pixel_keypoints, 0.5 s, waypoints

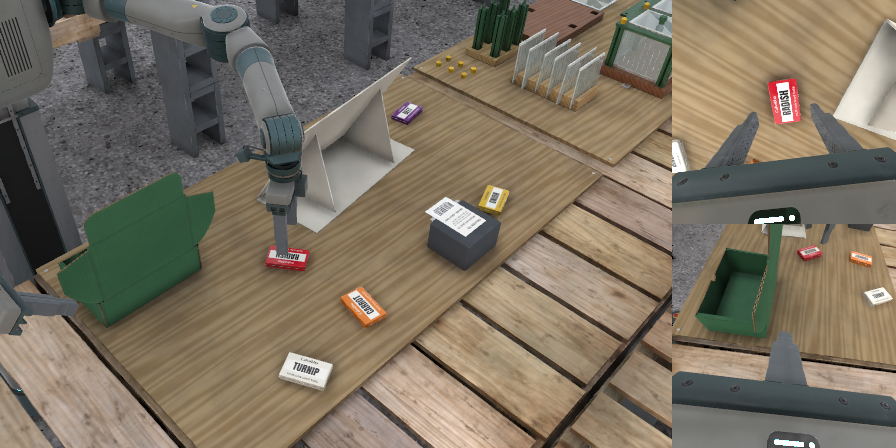R -477 149 1197, 48 19 85, 71 49 -51, 0. L -106 22 1446, -1 73 68, 15 -67 73, 84. Base. Camera 1083, 2 -73 -68

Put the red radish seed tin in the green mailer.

R173612504229613506236624504 L442442510449482510440530510 B513519484
